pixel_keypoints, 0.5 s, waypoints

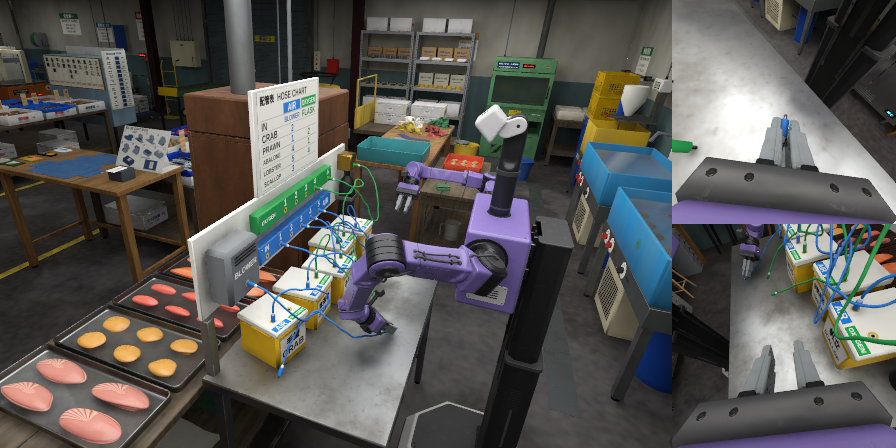R 287 -63 1790, -37 86 -35, -89 -22 40, 28. L 185 352 1384, 66 45 60, 45 40 -80, 12. Base. Camera 929, 3 -90 -43

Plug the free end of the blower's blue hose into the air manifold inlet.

R572443500569479500559475500 L534602457562640423561634418
